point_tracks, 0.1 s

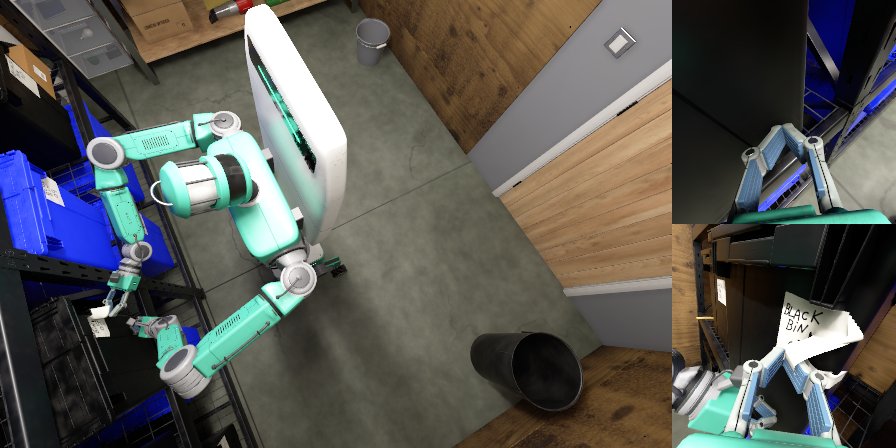R -752 298 1004, -23 94 -27, -97 -23 3, 2. L -780 391 1161, -88 9 47, 6 -95 29, 0. Base. Camera 2130, 4 -29 -96
0: (124.9, 276.8, 1.036)
1: (113.2, 312.8, 1.003)
2: (106.9, 311.3, 1.004)
10: (152.0, 326.3, 1.105)
11: (134.1, 321.4, 1.164)
12: (132.8, 326.8, 1.158)
base: (0.000, 0.000, 0.000)

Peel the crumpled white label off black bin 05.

0: (130.8, 274.6, 1.036)
1: (119.9, 310.7, 1.002)
2: (114.2, 309.5, 1.003)
10: (149.2, 327.6, 1.103)
11: (131.1, 322.9, 1.161)
12: (129.8, 328.4, 1.155)
